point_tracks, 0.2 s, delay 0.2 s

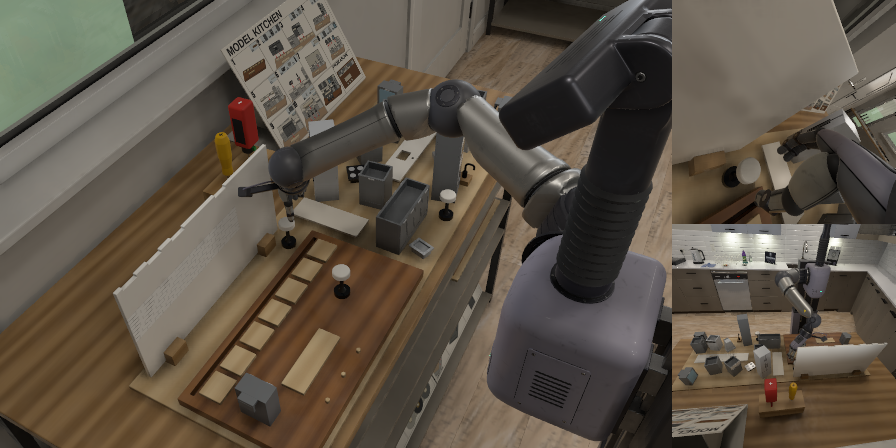R -90 -37 1305, 4 72 69, -3 -69 72, 49, tips 13 8 104, 20 70 105, 6 70 105, -8 34 55. Base. Camera 993, -4 -72 -69
0: (285.0, 157.6, 1.222)
1: (289.9, 216.6, 1.280)
2: (290.7, 193.5, 1.329)
3: (0.013, 0.008, 0.104)
4: (0.020, 0.070, 0.105)
5: (0.006, 0.070, 0.105)
6: (-0.008, 0.034, 0.055)
base: (0.000, 0.000, 0.000)

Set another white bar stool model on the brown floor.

0: (280.4, 162.3, 1.230)
1: (285.7, 220.6, 1.289)
2: (286.6, 197.3, 1.338)
